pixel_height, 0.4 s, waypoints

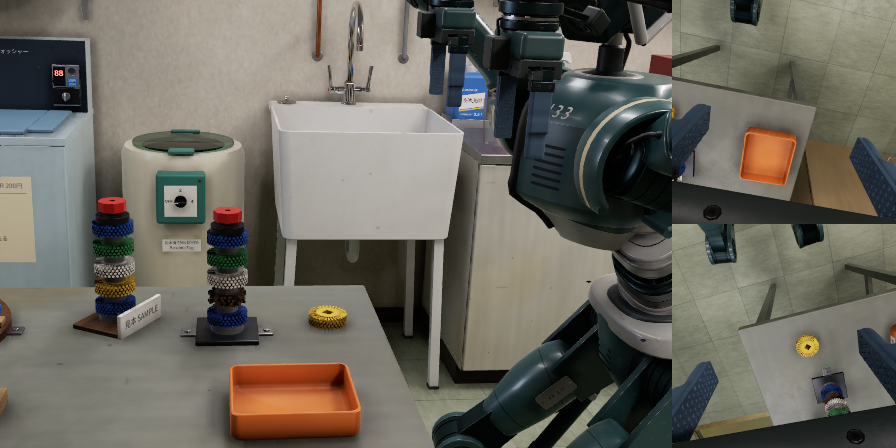R 165 167 1269, 0 100 0, 9 0 -100, 110. L 215 177 982, 0 100 0, 10 0 -100, 110. Base. Camera 520, 1 28 96, 100 -4 0

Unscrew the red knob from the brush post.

R445091353500500500500 L518136343500500500500 B527522521
